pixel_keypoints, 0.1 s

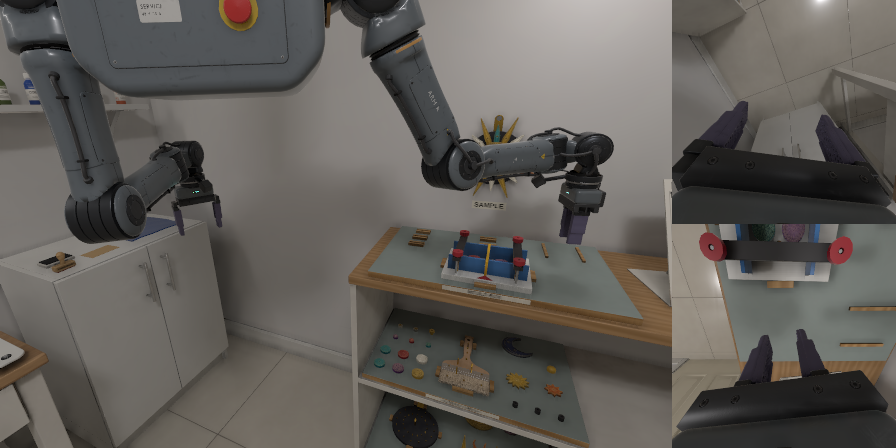R 571 29 796, 4 94 33, 25 -33 91, 35. L -395 7 953, 4 94 33, -82 22 -52, 94. Base. Camera 456, -4 -94 -33

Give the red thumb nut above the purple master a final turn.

R762447457756528457744516460 L357442500344509500384496500 B500500500
